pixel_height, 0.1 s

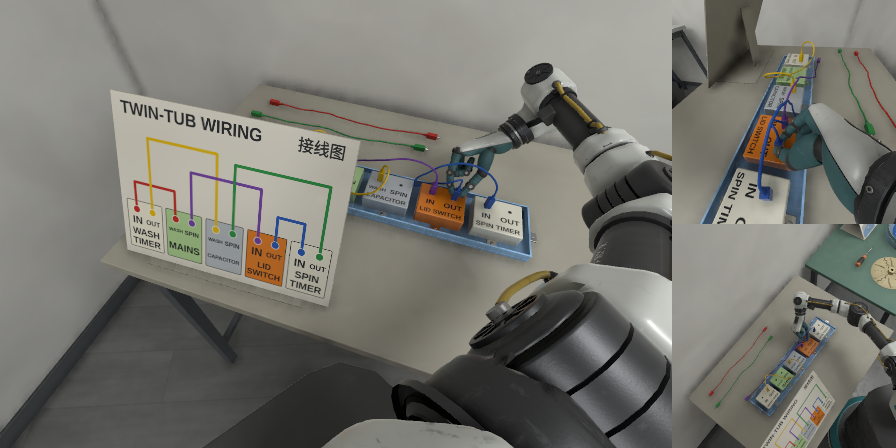R 279 495 472, -23 79 -57, -92 1 40, 0, tips 17 38 124, 17 59 125, 7 45 62, -10 43 56, -22 42 51. Base. Camera 557, 2 80 60, 100 -3 0

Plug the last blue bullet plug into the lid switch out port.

R458192056500510499500t503533482i506466481m500500500r500500500l501499500 B500500500
